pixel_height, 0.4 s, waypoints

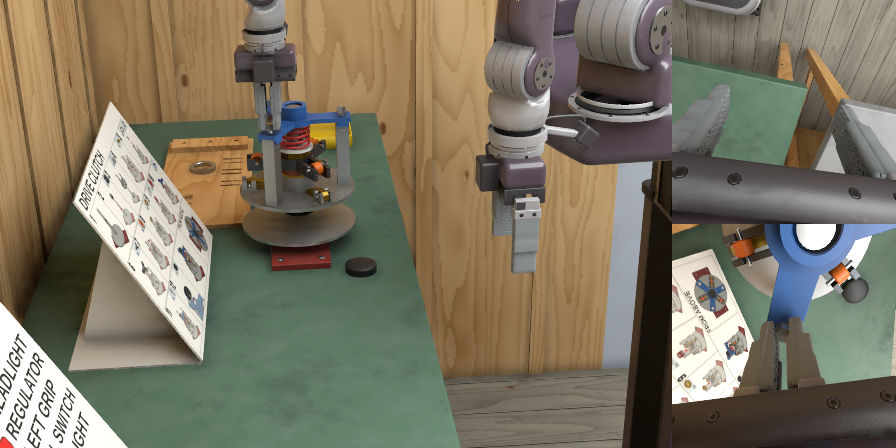R -128 610 1724, 0 100 -1, 100 -1 -3, 12. L 198 606 1236, 0 100 0, 9 0 -100, 94. Base. Camera 856, -1 42 91, 100 3 0

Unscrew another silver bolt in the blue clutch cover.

R269118248500401501488 L512242250500500500500 B500500500
